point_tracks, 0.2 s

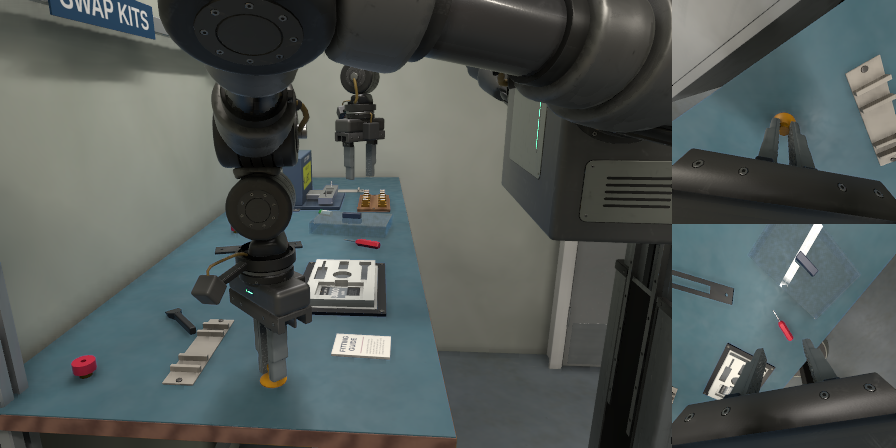R 56 -117 1055, 1 96 27, 76 -18 62, 51. L -79 176 575, 2 96 27, -65 -19 74, 13. Base. Camera 344, -2 -96 -27
0: (359.3, 117.8, 1.023)
1: (347.6, 173.5, 1.033)
2: (370.5, 169.9, 1.077)
10: (266.0, 274.7, 0.543)
11: (264.2, 359.2, 0.587)
12: (278.9, 370.5, 0.562)
base: (0.000, 0.000, 0.000)

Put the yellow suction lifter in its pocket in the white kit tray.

10: (266.1, 271.3, 0.543)
11: (265.1, 356.7, 0.586)
12: (278.1, 366.6, 0.564)
